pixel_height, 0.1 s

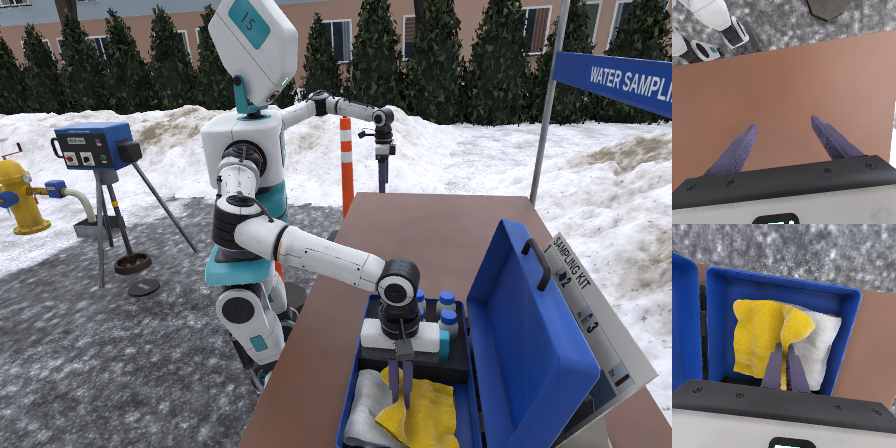R 92 609 534, 3 100 0, -98 3 21, 8. L 161 509 1462, 0 100 0, 21 -1 98, 100. Base. Camera 667, -2 42 91, 100 5 0

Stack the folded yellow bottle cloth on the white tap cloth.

R396398056500500502498
